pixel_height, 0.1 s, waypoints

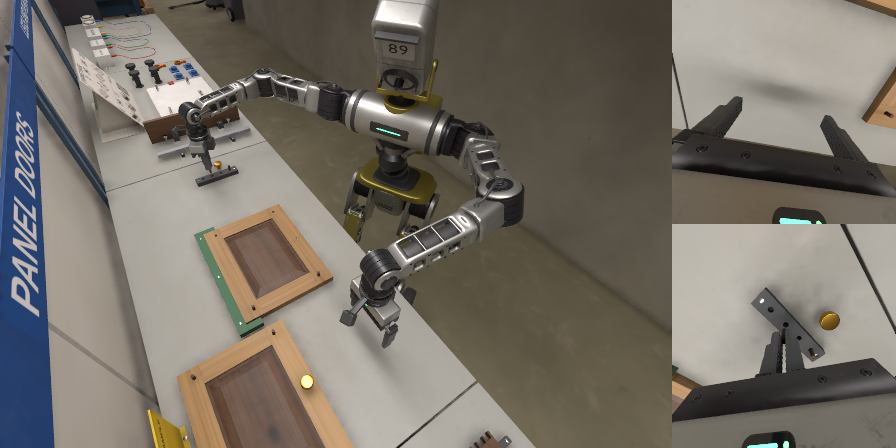R -467 755 993, 0 100 0, -5 0 100, 6. L 88 712 354, 0 100 0, -54 0 84, 110. Base. Camera 825, 1 73 68, 100 -1 0

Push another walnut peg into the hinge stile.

R208165082500500500494 L369320113500501500500 B500500500
